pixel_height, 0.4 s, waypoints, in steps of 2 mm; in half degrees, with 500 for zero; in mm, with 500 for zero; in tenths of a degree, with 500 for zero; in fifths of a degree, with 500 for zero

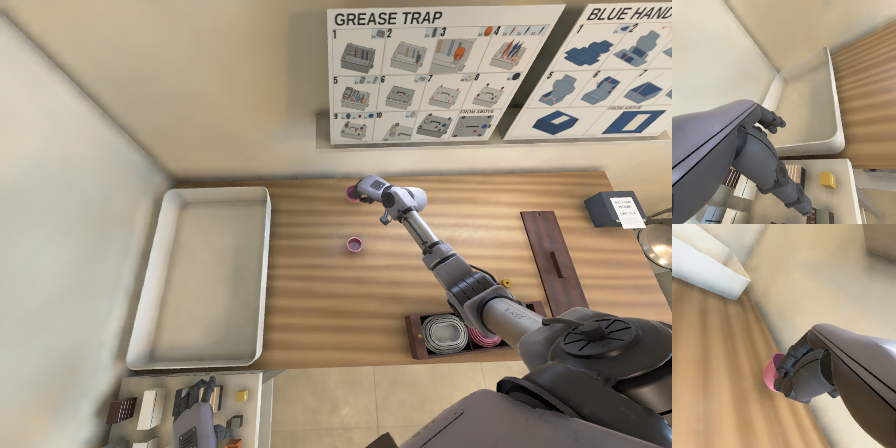R 84 860 455, -21 96 19, -73 -29 62, 0, tips 15 40 124, 21 54 125, 5 52 125, -11 40 61, -27 38 55. L -265 730 -144, -6 99 11, 51 12 -85, 96, tips 15 12 123, 26 -105 124, 5 -106 125, -16 -106 122, -40 -102 103. Base. Head -31 68. Camera 1731, 0 92 38, 100 0 0

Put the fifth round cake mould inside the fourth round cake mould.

R379206460500479501500t503523490i499488495m500488494r500501496l500501497 L217406500 B500500500 E501500
